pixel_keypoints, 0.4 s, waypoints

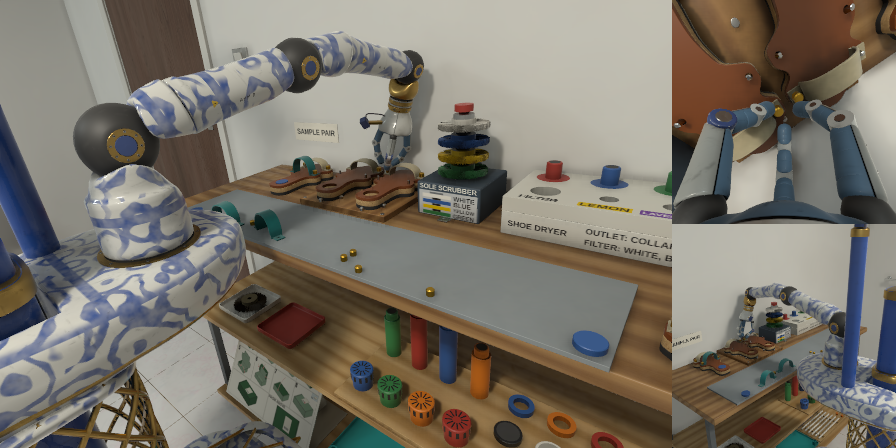R 142 -170 1088, -11 80 59, 19 -56 81, 25, tips 0 -21 146, 17 10 147, -17 11 147. Base. Camera 370, -10 -91 -40

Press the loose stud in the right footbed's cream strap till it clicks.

R563352496550415506551406499t500500500i499499500m501499500 B500500500
